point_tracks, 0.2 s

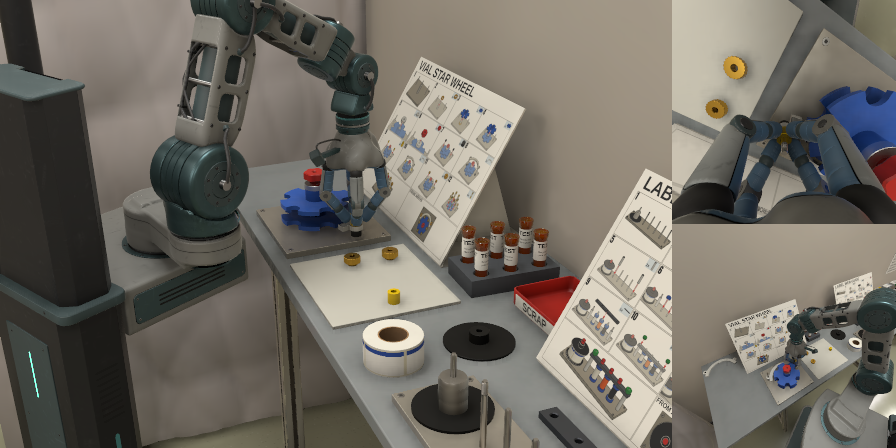R 36 -19 1622, 4 92 40, -7 -39 92, 15, tips 0 -17 157, 17 0 157, 0 17 157, -17 0 157. Base. Camera 687, -4 -92 -40
0: (352.7, 149.8, 1.574)
1: (355.4, 216.1, 1.606)
2: (353.8, 208.7, 1.638)
3: (0.000, -0.017, 0.157)
4: (0.017, 0.000, 0.157)
5: (0.000, 0.017, 0.157)
6: (-0.017, 0.000, 0.157)
base: (0.000, 0.000, 0.000)

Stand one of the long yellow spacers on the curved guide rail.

0: (352.7, 150.0, 1.574)
1: (355.6, 217.0, 1.603)
2: (353.7, 208.2, 1.641)
3: (0.000, -0.021, 0.157)
4: (0.021, 0.000, 0.157)
5: (0.000, 0.021, 0.157)
6: (-0.021, 0.000, 0.157)
